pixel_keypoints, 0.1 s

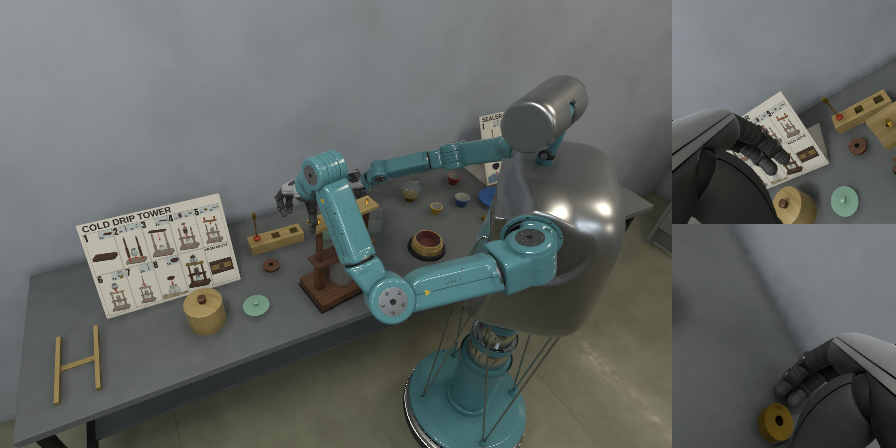R 66 -82 1760, -1 76 66, -81 -39 43, 51, tips 15 14 124, 21 79 125, 4 79 125. L -86 -13 1016, -1 76 66, 70 48 -54, 74, tips 15 -2 124, 21 -91 126, 4 -91 125. Base. Camera 1104, 2 -76 -65

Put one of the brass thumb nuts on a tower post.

R516433500521473501509465498t500505500i500495500m500495500 L461428500477506498449476502t500500500i500500500m500500500
